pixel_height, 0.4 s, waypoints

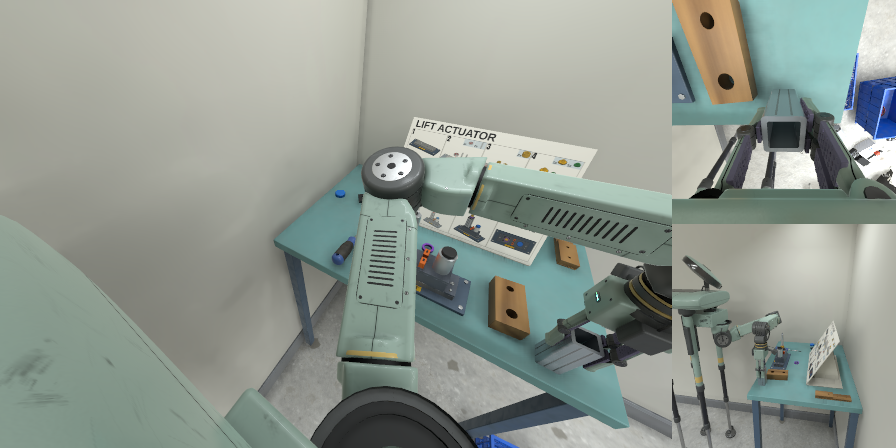R 408 414 140, 0 100 0, 84 0 -55, 39. Base. Camera 485, 0 68 73, 100 0 0

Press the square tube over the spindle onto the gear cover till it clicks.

R582339093500500500491 B500500500
